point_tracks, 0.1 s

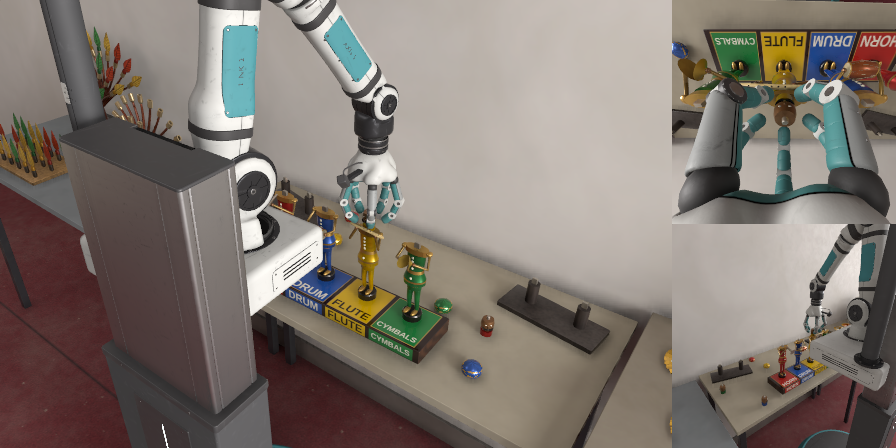R 72 -22 1251, -1 85 53, 2 -53 85, 50, tips 0 -33 147, 31 -10 147, 20 27 147, -19 26 147, -31 -10 147. Base. Camera 905, 0 -85 -53
0: (371.3, 161.4, 1.187)
1: (369.5, 221.5, 1.221)
2: (368.6, 204.5, 1.280)
3: (0.000, -0.033, 0.147)
4: (0.031, -0.010, 0.147)
5: (0.020, 0.027, 0.147)
6: (-0.019, 0.026, 0.147)
7: (-0.031, -0.010, 0.147)
base: (0.000, 0.000, 0.000)

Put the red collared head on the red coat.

0: (371.5, 158.5, 1.184)
1: (369.7, 218.9, 1.217)
2: (368.8, 201.8, 1.277)
3: (0.000, -0.032, 0.146)
4: (0.031, -0.010, 0.146)
5: (0.020, 0.028, 0.146)
6: (-0.019, 0.026, 0.146)
7: (-0.031, -0.010, 0.146)
